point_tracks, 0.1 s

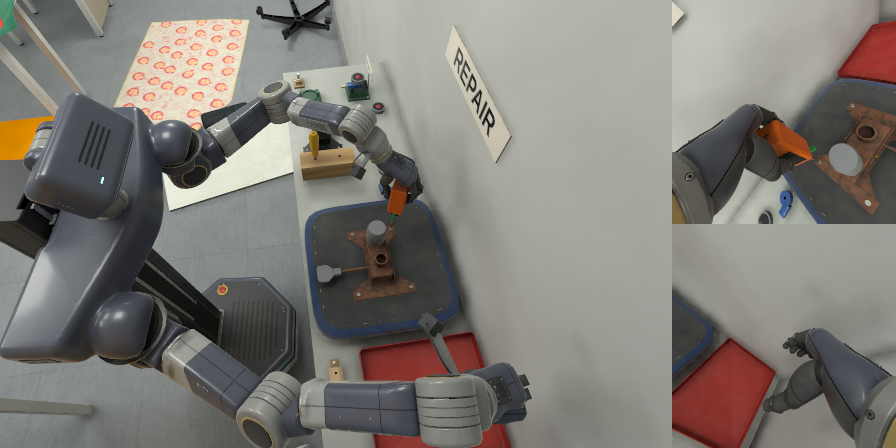R 236 273 604, 2 49 87, 97 -22 10, 88, tips 15 -4 124, 21 99 126, 4 99 125, -12 99 122, -28 99 105. L 163 -74 943, 5 53 85, -95 -22 20, 36, tips 12 -24 123, 21 -74 125, 4 -76 125, -12 -66 122, -27 -87 110. Base. Camera 1039, -2 -49 -87
0: (502.8, 376.7, 0.499)
1: (444.9, 393.6, 0.598)
2: (504.5, 376.7, 0.609)
3: (0.015, -0.004, 0.124)
4: (0.021, 0.099, 0.126)
5: (0.004, 0.099, 0.125)
6: (-0.012, 0.099, 0.122)
7: (-0.028, 0.099, 0.105)
10: (401.7, 164.6, 0.841)
11: (386.4, 192.8, 0.948)
12: (407.3, 197.2, 0.937)
13: (0.012, -0.024, 0.123)
14: (0.021, -0.074, 0.125)
15: (0.004, -0.076, 0.125)
16: (-0.012, -0.066, 0.122)
17: (-0.027, -0.087, 0.110)
base: (0.000, 0.000, 0.000)

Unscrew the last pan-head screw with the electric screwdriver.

0: (501.4, 377.2, 0.498)
1: (443.9, 394.0, 0.597)
2: (503.6, 377.1, 0.607)
10: (400.2, 156.7, 0.823)
11: (388.0, 186.9, 0.929)
12: (403.7, 189.8, 0.921)
13: (0.018, -0.061, 0.109)
14: (0.020, -0.050, 0.119)
15: (0.004, -0.061, 0.121)
17: (-0.027, -0.088, 0.110)
